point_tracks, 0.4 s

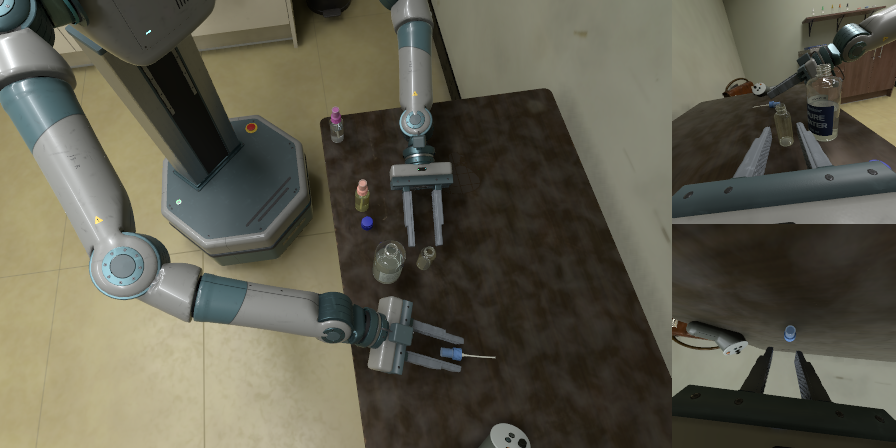R 225 248 804, 90 33 30, 22 -91 37, 40. L 192 36 902, 4 99 -14, -100 5 3, 47. Camera 903, -4 -39 -92
0: (399.4, 336.7, 0.768)
1: (450.9, 368.8, 0.793)
2: (454.5, 336.8, 0.815)
10: (420.2, 185.1, 0.918)
11: (408.7, 240.4, 0.903)
12: (439.8, 239.0, 0.901)

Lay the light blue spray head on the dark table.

0: (385.9, 325.3, 0.692)
1: (443.5, 361.0, 0.716)
2: (447.6, 325.9, 0.738)
10: (419.4, 147.4, 0.913)
11: (407.5, 202.3, 0.897)
12: (438.8, 200.9, 0.896)
